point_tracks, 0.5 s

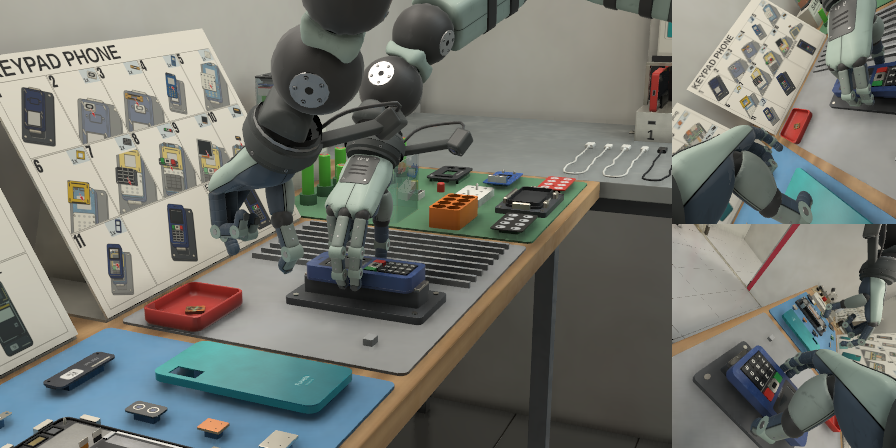R 31 46 983, 2 96 28, -45 26 -85, 65, tips 13 1 104, 20 78 105, 6 79 105, -8 34 51. L -69 31 828, 2 96 27, 69 18 -70, 40, tips 13 -3 97, 13 -76 98, 5 -36 62, -8 -34 55. Base. Camera 354, -2 -96 -28
0: (363.2, 155.1, 0.950)
1: (380.7, 254.9, 1.020)
2: (346.6, 278.6, 0.947)
3: (0.013, 0.001, 0.104)
4: (0.020, 0.078, 0.105)
5: (0.006, 0.079, 0.105)
6: (-0.008, 0.034, 0.051)
10: (252.1, 123.8, 0.795)
11: (279.6, 264.7, 0.807)
12: (236.7, 250.4, 0.849)
13: (0.013, -0.003, 0.097)
14: (0.013, -0.076, 0.098)
15: (0.005, -0.036, 0.062)
16: (-0.008, -0.034, 0.055)
base: (0.000, 0.000, 0.000)

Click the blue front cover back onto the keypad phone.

0: (363.4, 145.9, 0.948)
1: (380.0, 247.1, 1.016)
2: (347.7, 269.0, 0.947)
3: (0.013, 0.003, 0.104)
4: (0.020, 0.076, 0.105)
5: (0.005, 0.076, 0.105)
6: (-0.008, 0.034, 0.055)
10: (252.0, 124.2, 0.795)
11: (279.4, 265.1, 0.807)
12: (236.6, 250.8, 0.849)
14: (0.013, -0.075, 0.098)
15: (0.005, -0.037, 0.062)
